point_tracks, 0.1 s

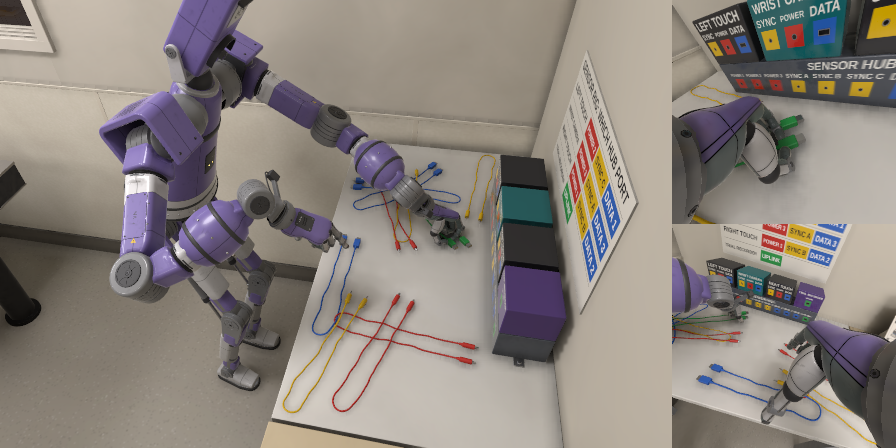R -34 41 1200, 15 46 88, 96 16 -24, 72, tips 15 -12 123, 15 105 124, 6 43 74, -10 40 66. L 321 54 1439, 19 88 44, -87 35 -33, 4, tips 18 -33 107, 19 -60 108, 6 -43 68, -10 -41 60. Base. Camera 1041, -3 -72 -69
0: (311.1, 216.4, 1.095)
1: (302.5, 237.0, 1.212)
2: (339.2, 243.4, 1.189)
3: (0.015, -0.012, 0.123)
4: (0.015, 0.105, 0.124)
5: (0.006, 0.043, 0.074)
6: (-0.010, 0.040, 0.066)
10: (444.2, 204.4, 1.385)
11: (444.6, 243.6, 1.435)
12: (451.4, 240.5, 1.443)
13: (0.018, -0.033, 0.107)
14: (0.019, -0.060, 0.108)
15: (0.006, -0.043, 0.068)
16: (-0.010, -0.041, 0.060)
base: (0.000, 0.000, 0.000)

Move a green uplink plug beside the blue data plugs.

0: (311.3, 216.4, 1.095)
1: (302.6, 237.0, 1.211)
2: (339.3, 243.4, 1.189)
4: (0.016, 0.106, 0.124)
5: (0.006, 0.043, 0.075)
10: (444.8, 199.2, 1.374)
11: (445.7, 238.7, 1.423)
12: (451.4, 236.2, 1.430)
13: (0.020, -0.056, 0.092)
14: (0.023, -0.038, 0.093)
15: (0.006, -0.043, 0.065)
16: (-0.010, -0.042, 0.057)
